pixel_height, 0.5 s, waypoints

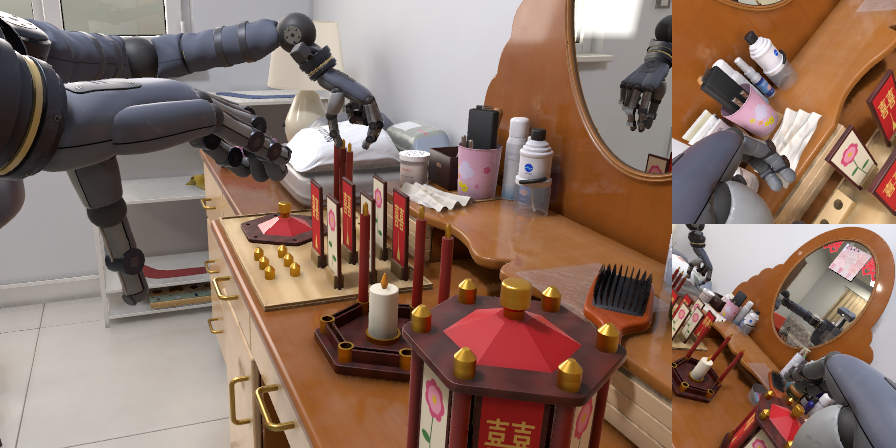R -94 140 413, 31 86 40, 53 -50 68, 96, tips 15 -12 123, 21 106 124, 4 106 125, -13 107 122, -28 104 102. L 34 252 1217, 1 100 0, -100 1 7, 35, tips 15 -22 124, 24 -72 125, 6 -72 125, -10 -40 66, -21 -39 59. Base. Camera 462, 0 32 95, 100 -1 0

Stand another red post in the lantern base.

R193220322t500500500 L349135198500500501500t500501500i500499500m500501500r500500500l499500499 B500500500
